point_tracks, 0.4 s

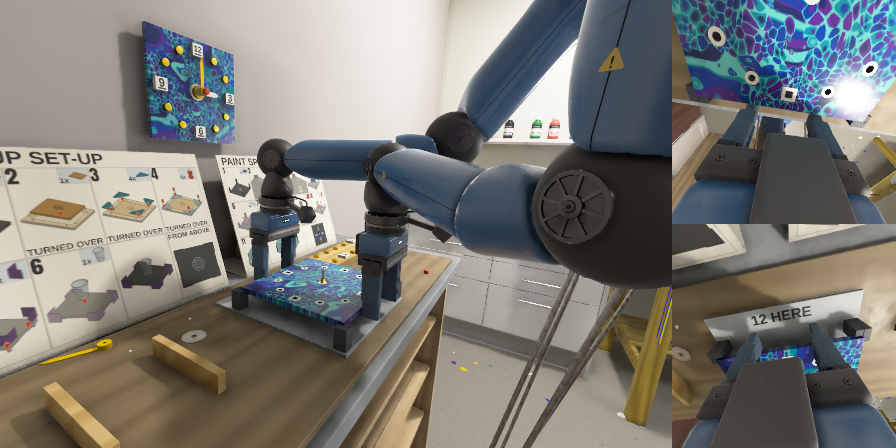R -126 94 646, -7 97 23, 51 -16 84, 70. L 76 131 531, -3 98 20, 51 -16 84, 70. Base. Camera 1136, 5 -98 -21
0: (275.1, 211.3, 0.619)
1: (258.1, 275.3, 0.609)
2: (287.7, 262.8, 0.684)
10: (384.4, 231.4, 0.507)
11: (389.7, 291.5, 0.569)
12: (368.7, 311.2, 0.493)
base: (0.000, 0.000, 0.000)

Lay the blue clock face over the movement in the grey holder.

0: (271.7, 208.5, 0.623)
1: (256.0, 272.4, 0.611)
2: (285.6, 260.1, 0.687)
10: (391.0, 226.3, 0.501)
11: (394.4, 287.2, 0.564)
12: (374.0, 306.6, 0.488)
